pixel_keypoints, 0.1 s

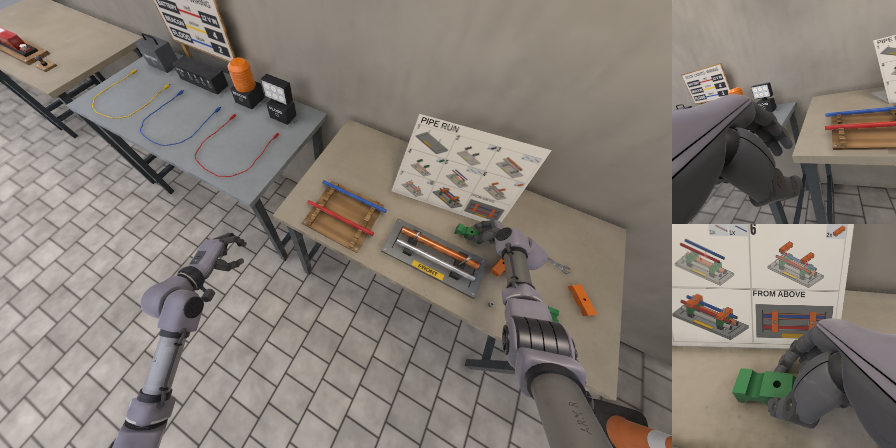R 497 32 916, -46 15 88, 63 -65 44, 13, tips 13 26 124, 22 64 125, 5 44 71, -11 41 63, -27 38 57. L -282 84 744, 45 8 89, 0 100 -9, 34, tips 14 -22 124, 23 -71 125, 5 -71 126, -11 -40 66, -27 -37 60. Base. Head 0 63. Camera 853, 0 -45 -89

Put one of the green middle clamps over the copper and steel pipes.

R673502485636511490638506484t504524493i498478492m500500497r500500498l500500499 L367542500404556499404525500t500500500i500500500m500500500r500500499l500500500 B500500500
